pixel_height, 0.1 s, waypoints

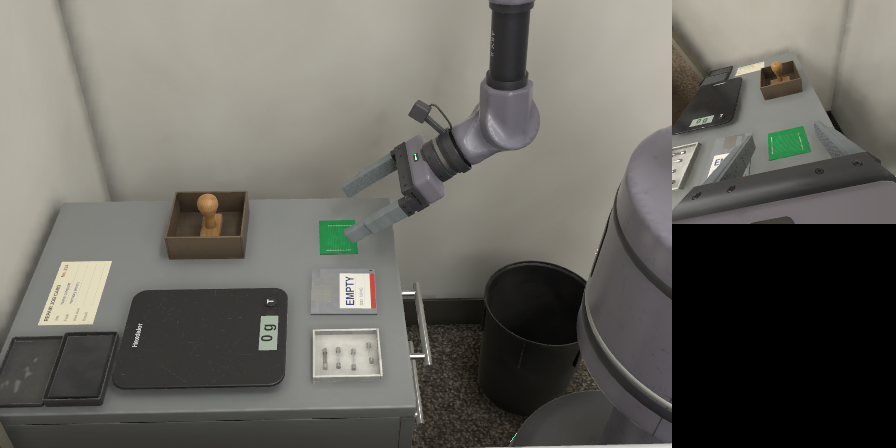R 26 701 842, -81 59 -3, -3 0 100, 99. Camera 757, 0 66 76, 100 0 0

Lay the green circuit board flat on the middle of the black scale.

R351208057500501500500
